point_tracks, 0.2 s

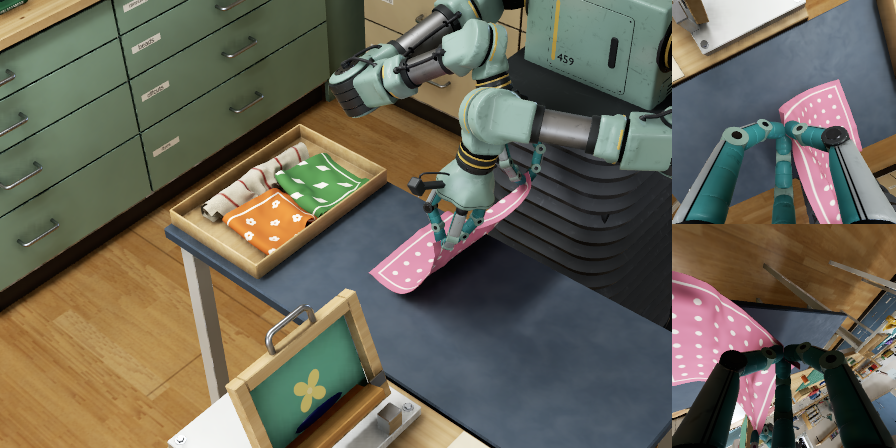R 320 -79 1841, 32 93 17, 45 1 -89, 0, tips 0 -8 144, 7 3 144, -5 2 142. L 175 25 1695, -21 77 60, -78 -51 37, 0, tips 0 9 145, 6 -3 142, -5 -4 143. Base. Camera 1324, -5 -75 -66
0: (500.9, 110.4, 1.821)
1: (518.0, 177.1, 1.850)
2: (525.1, 176.7, 1.832)
3: (0.000, -0.008, 0.144)
4: (0.007, 0.003, 0.144)
5: (-0.005, 0.002, 0.142)
10: (467.6, 178.4, 1.623)
11: (440.7, 235.5, 1.699)
12: (451.1, 242.0, 1.691)
13: (0.000, 0.009, 0.145)
14: (0.006, -0.003, 0.142)
15: (-0.005, -0.004, 0.143)
base: (0.000, 0.000, 0.000)

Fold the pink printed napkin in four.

0: (509.2, 121.1, 1.820)
1: (527.3, 187.7, 1.847)
2: (534.6, 187.1, 1.829)
3: (0.000, 0.003, 0.138)
4: (-0.008, -0.004, 0.133)
5: (0.006, -0.004, 0.135)
10: (477.2, 190.5, 1.619)
11: (450.7, 247.2, 1.696)
12: (461.1, 253.6, 1.688)
13: (0.000, -0.003, 0.138)
14: (-0.006, 0.004, 0.135)
15: (0.007, 0.004, 0.134)
